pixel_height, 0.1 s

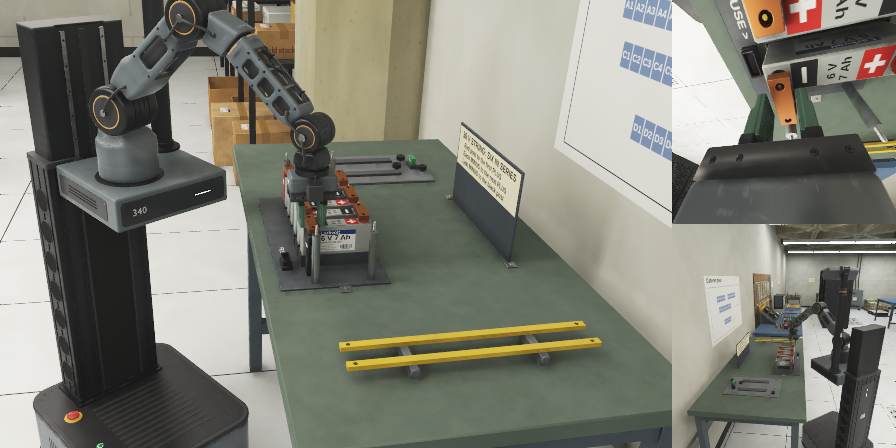R -29 616 1338, 0 100 0, 98 0 21, 30. Base. Camera 739, 2 42 91, 100 -4 0

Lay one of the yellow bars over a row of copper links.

R310209144500500500500 B500500500
